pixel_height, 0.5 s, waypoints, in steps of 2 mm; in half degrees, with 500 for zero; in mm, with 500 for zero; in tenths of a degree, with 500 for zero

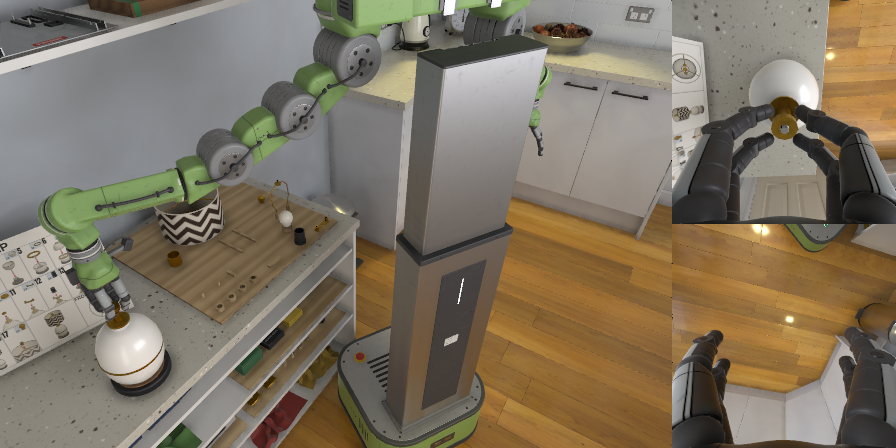R 621 795 1455, 0 100 0, -94 0 34, 126, tips 18 -74 147, 18 74 147, -18 74 147, -18 -74 147. L -504 738 685, 0 100 0, 77 0 -64, 21, tips 18 19 146, 18 -18 146, -18 -19 146, -18 19 146. Base. Camera 1734, -2 61 79, 100 3 0

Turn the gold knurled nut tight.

Ri500500500m500500500r500500500 L111305498500368500501t500501500i500500500m500500500r500501500 B500500500
